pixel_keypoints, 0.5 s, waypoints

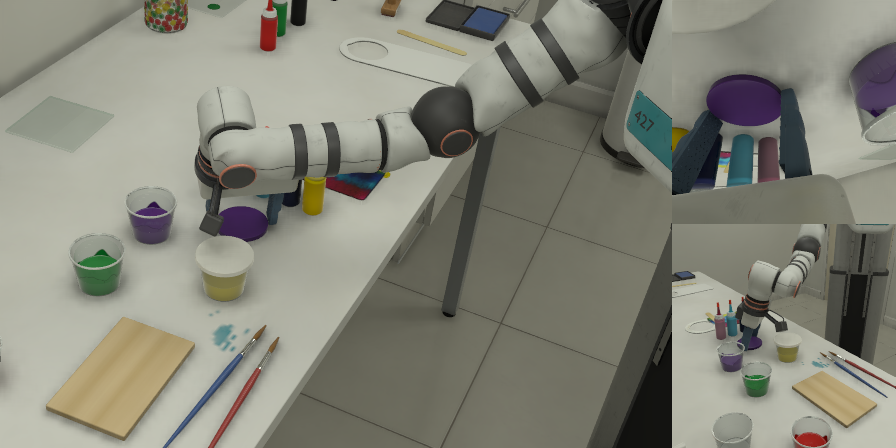R -166 -7 1327, -16 57 80, -96 9 -26, 73. Camera 839, 9 -79 -61

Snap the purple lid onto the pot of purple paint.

R386396492410474492350482493
